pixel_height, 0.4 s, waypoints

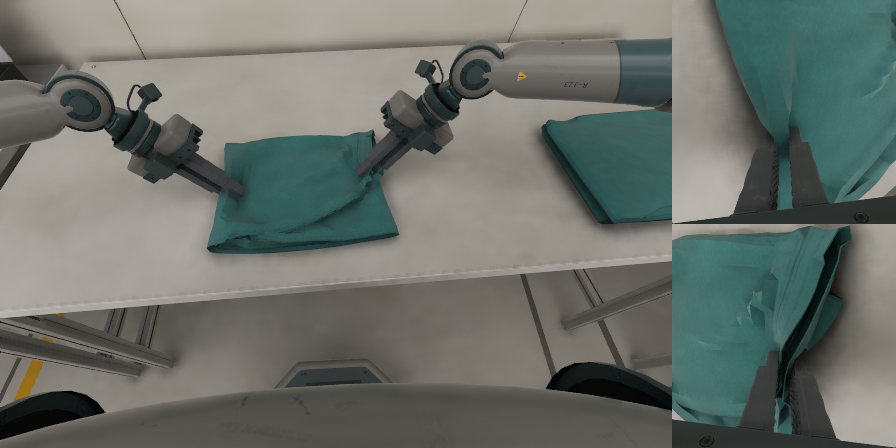R 65 466 428, -57 82 -4, 82 57 6, 12. L -204 470 377, 57 82 4, 82 -57 6, 11. Base. Head -3 57. Camera 493, 0 84 54, 100 0 0

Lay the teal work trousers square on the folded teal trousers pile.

R366169031500500499494 L232189028500500500494 B500500500 E499500
